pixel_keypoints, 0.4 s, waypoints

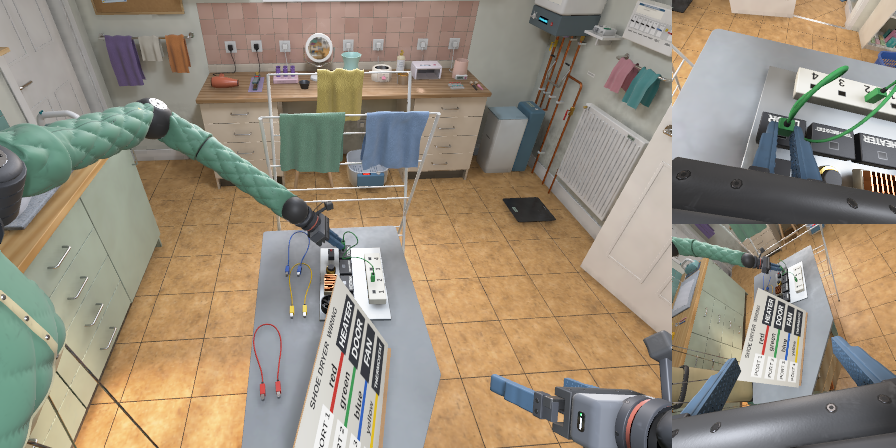R 259 209 504, -32 6 95, 94 16 31, 110. L 14 68 1369, 71 54 46, 2 63 -78, 16. Base. Camera 1837, 1 -78 -63

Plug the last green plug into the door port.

R796801499 L478503504503534508503528499 B500500500
